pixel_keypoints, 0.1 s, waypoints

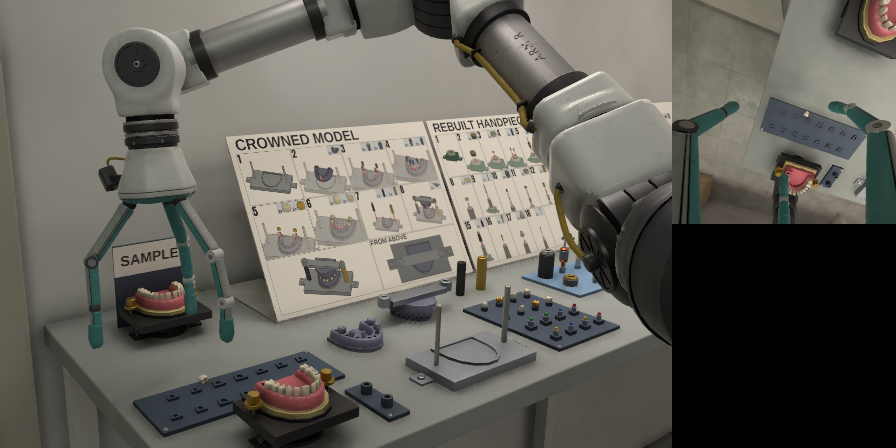R -188 115 827, 7 99 13, 89 -12 43, 152, tips 0 -82 200, 71 41 200, -71 41 200. Base. Camera 417, 1 -97 -25

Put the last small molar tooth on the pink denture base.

R331492505288670486388622527t500515500i487492500m513492500 B500500500
